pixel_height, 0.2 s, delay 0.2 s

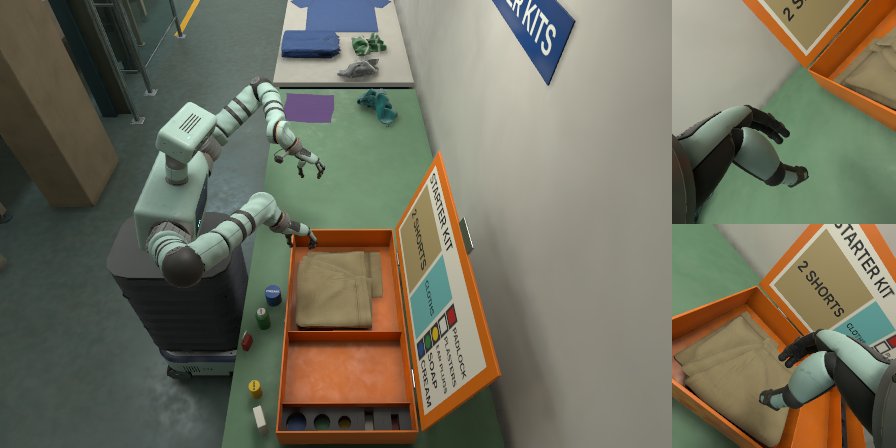R -105 1007 823, 0 100 0, 100 0 1, 45, tips 13 11 105, 18 68 105, 4 69 105. L -88 1006 1142, 0 100 0, -100 0 0, 45, tips 13 -11 104, 18 -68 105, 3 -68 105. Base. Camera 1238, 0 74 67, 100 0 0

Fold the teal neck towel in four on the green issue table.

R299243231500500500501t500500500i500500500m500500500 L309174232500500500499t500500500i500500500m500500500 B499620499
